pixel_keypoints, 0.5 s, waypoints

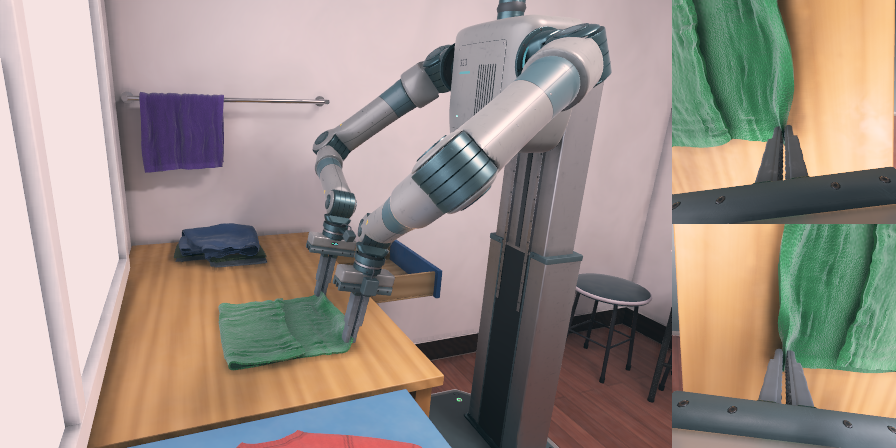R -44 191 1269, -22 95 21, -93 -14 -35, 6. L 31 261 1042, -23 95 21, 92 14 35, 4. Base. Camera 1335, 3 -96 -28

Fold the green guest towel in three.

R479511477477572480465571478 L507561469501635471494635473 B500500500
